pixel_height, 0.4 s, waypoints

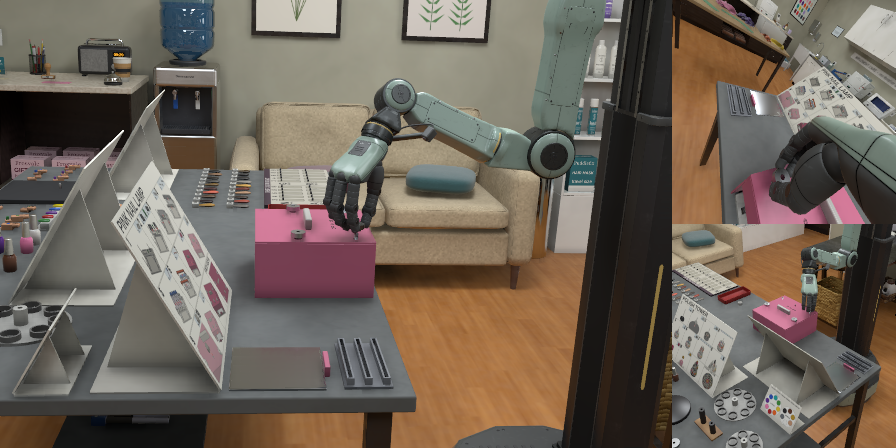R 60 423 1515, -1 100 0, -65 0 -76, 20, tips 21 36 149, 28 75 150, 5 75 151, -16 69 145. Base. Camera 577, 1 27 96, 100 -4 0

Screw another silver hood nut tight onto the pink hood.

R356222150500500501486t501515496i499493498m501492497r500500500 B500500500
